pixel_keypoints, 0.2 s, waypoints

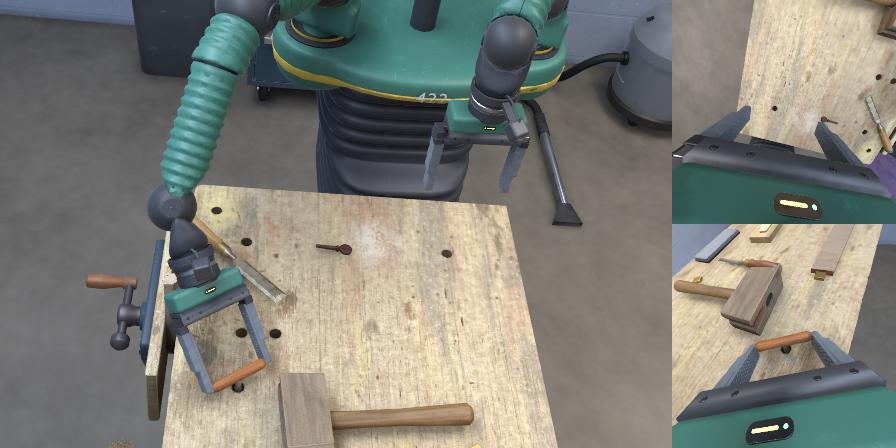R -151 217 1332, 33 93 15, -80 36 -47, 89. L 205 -67 1396, -12 68 72, -99 -3 -13, 110. Camera 1158, 12 -69 -72

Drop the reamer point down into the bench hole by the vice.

R371613507424703504372743510 L647347500589433500669437500
